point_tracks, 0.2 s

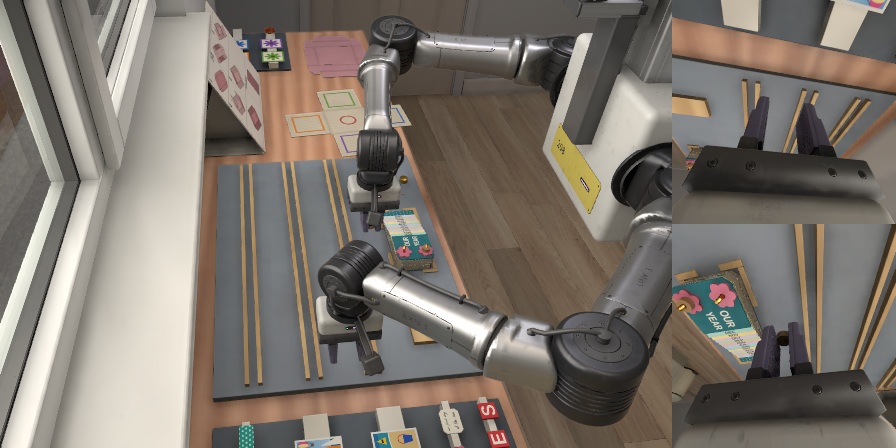R 70 -5 1200, -3 75 66, -99 6 -12, 14. L 17 199 950, -3 75 66, -99 6 -11, 35. Base. Camera 894, 3 -75 -66
0: (374.3, 172.8, 1.121)
1: (378.1, 220.0, 1.203)
2: (361.5, 221.1, 1.198)
10: (349.1, 297.6, 0.870)
11: (328.8, 348.9, 0.947)
12: (362.7, 346.0, 0.953)
base: (0.000, 0.000, 0.000)

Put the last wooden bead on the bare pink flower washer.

0: (399.6, 182.4, 1.106)
1: (400.4, 229.5, 1.187)
2: (386.7, 230.5, 1.184)
10: (349.3, 297.5, 0.871)
11: (329.0, 348.8, 0.947)
12: (362.8, 345.9, 0.953)
